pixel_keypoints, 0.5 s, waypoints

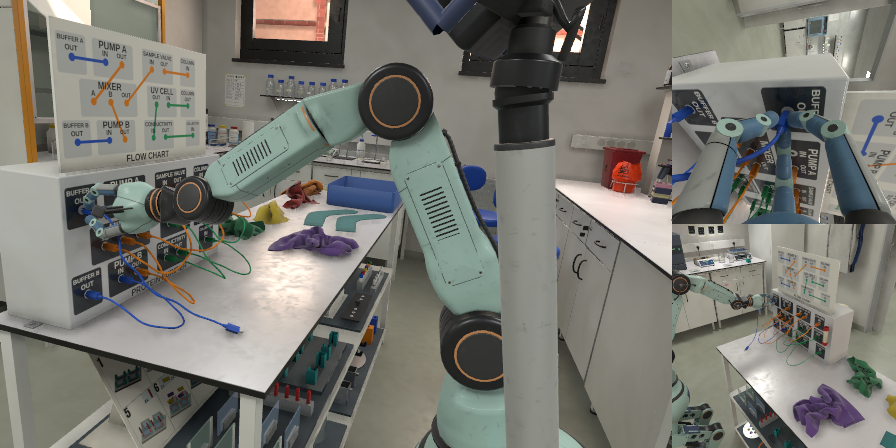R -449 -24 821, -92 6 38, 10 -92 38, 12, tips 0 -16 147, 12 7 147, -12 7 148. Base. Camera 455, 8 -96 -25

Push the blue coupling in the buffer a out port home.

R307473502255496499262463504t500528481i467481472m534480470 B500500500
